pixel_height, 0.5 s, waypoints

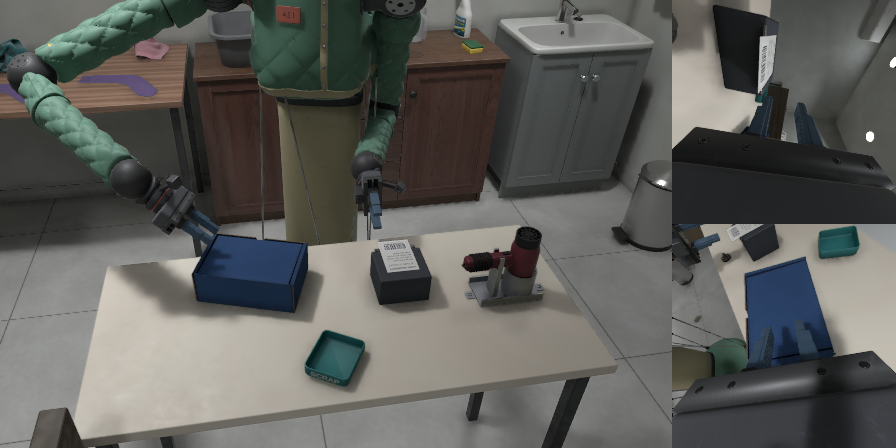R -283 815 1060, 78 62 -13, -17 0 -99, 30. L 105 844 1164, 9 10 -99, -4 -99 -10, 32. Base. Camera 964, 0 60 80, 100 0 0

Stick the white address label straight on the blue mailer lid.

R210233149500500501500 L380219110504491506501 B500500500
